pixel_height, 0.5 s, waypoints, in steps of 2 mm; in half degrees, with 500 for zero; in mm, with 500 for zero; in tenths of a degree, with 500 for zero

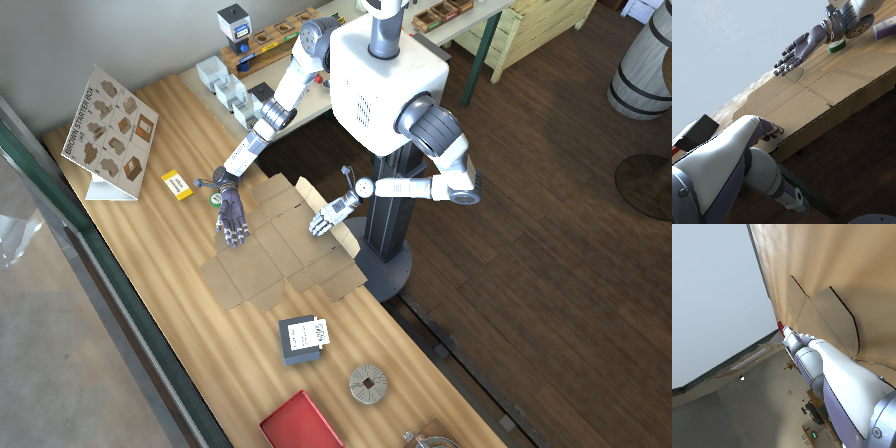R -315 1312 807, 44 -67 -60, -6 65 -76, 28, tips 56 104 74, 26 141 101, 5 154 102, -17 141 102, -40 121 87. L -15 1437 857, -24 97 -1, 84 21 50, 96, tips 15 12 123, 21 -104 125, 4 -106 125, -12 -107 121, -28 -103 103. Base. Camera 2244, 1 86 51, 100 -2 0

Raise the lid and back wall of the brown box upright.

R233214466500500500501i500503496m500499500r499504495l500502498 L325222398507501488500t500498501i500501500m500502501r500503500l499500500 B500500500
